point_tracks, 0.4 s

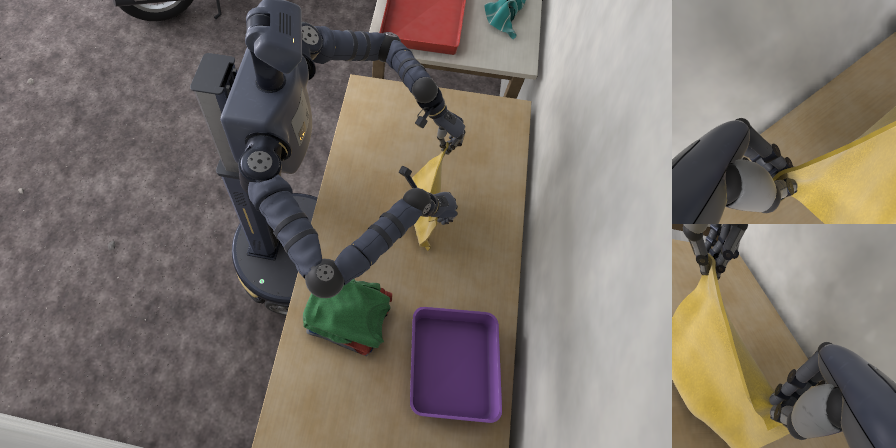R 293 -36 1561, -2 36 93, 92 -35 16, 0, tips 14 38 125, 21 49 125, 3 52 126, -13 47 122, -27 49 110. L 346 -235 1661, -1 55 83, -94 -28 17, 0, tips 14 -40 124, 21 -53 126, 4 -50 125, -13 -46 122, -28 -49 110. Base. Camera 2382, -2 -45 -89
0: (443.3, 194.1, 1.450)
1: (431.6, 212.1, 1.560)
2: (437.7, 209.7, 1.563)
3: (0.014, 0.038, 0.125)
4: (0.021, 0.049, 0.125)
5: (0.003, 0.052, 0.126)
6: (-0.013, 0.047, 0.122)
7: (-0.027, 0.049, 0.110)
10: (453.3, 120.5, 1.560)
11: (442.5, 147.0, 1.662)
12: (448.7, 148.7, 1.659)
13: (0.014, -0.040, 0.124)
14: (0.021, -0.053, 0.126)
15: (0.004, -0.050, 0.125)
16: (-0.013, -0.046, 0.122)
17: (-0.028, -0.049, 0.110)
base: (0.000, 0.000, 0.000)

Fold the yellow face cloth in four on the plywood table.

0: (453.6, 202.3, 1.474)
1: (441.6, 219.4, 1.585)
2: (447.6, 217.1, 1.588)
3: (0.019, 0.074, 0.105)
4: (0.019, 0.029, 0.115)
5: (0.005, 0.040, 0.120)
6: (-0.013, 0.048, 0.122)
7: (-0.027, 0.050, 0.110)
10: (462.8, 128.9, 1.586)
11: (451.7, 154.6, 1.687)
12: (457.9, 156.3, 1.684)
13: (0.019, -0.076, 0.105)
14: (0.019, -0.030, 0.116)
15: (0.005, -0.041, 0.120)
17: (-0.027, -0.049, 0.110)
